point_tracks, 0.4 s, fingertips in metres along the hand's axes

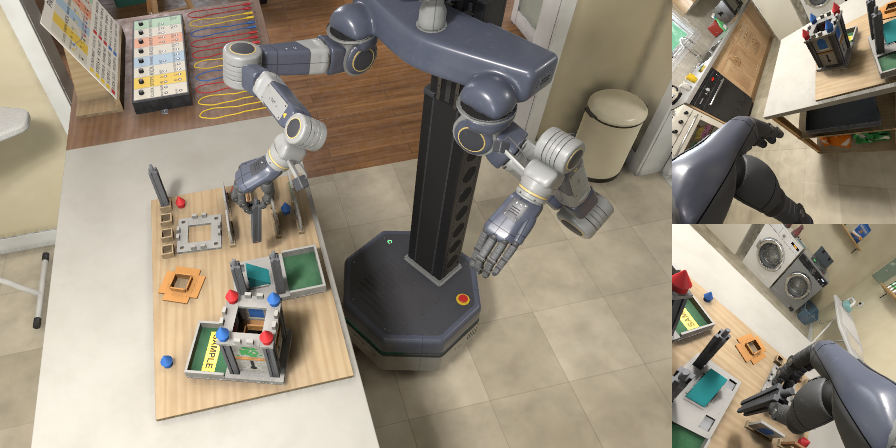R -188 -43 1328, -9 58 81, -97 13 -20, 17, tips 15 28 125, 24 59 126, 7 60 125, -10 43 56, -22 41 51. L 321 50 1172, 4 64 77, 74 -53 41, 96, tips 15 12 123, 21 -106 124, 4 -106 125, -13 -107 122, -28 -104 102. Base. Camera 1219, -3 -64 -77
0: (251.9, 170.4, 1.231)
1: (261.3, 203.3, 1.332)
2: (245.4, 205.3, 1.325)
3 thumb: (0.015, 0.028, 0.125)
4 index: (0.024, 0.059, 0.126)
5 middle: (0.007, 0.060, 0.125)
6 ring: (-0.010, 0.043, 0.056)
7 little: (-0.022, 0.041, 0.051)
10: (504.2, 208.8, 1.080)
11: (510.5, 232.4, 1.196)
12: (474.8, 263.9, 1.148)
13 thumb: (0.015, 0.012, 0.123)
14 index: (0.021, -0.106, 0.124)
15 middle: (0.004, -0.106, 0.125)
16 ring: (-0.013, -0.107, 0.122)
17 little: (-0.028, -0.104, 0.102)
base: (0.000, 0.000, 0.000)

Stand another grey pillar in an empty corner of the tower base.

0: (274.0, 188.6, 1.241)
1: (278.0, 220.0, 1.341)
2: (268.6, 221.1, 1.337)
3 thumb: (0.018, 0.042, 0.121)
4 index: (0.022, 0.049, 0.122)
5 middle: (0.006, 0.057, 0.123)
6 ring: (-0.010, 0.044, 0.056)
7 little: (-0.022, 0.042, 0.051)
10: (504.4, 208.9, 1.080)
11: (510.7, 232.5, 1.196)
12: (474.9, 264.0, 1.148)
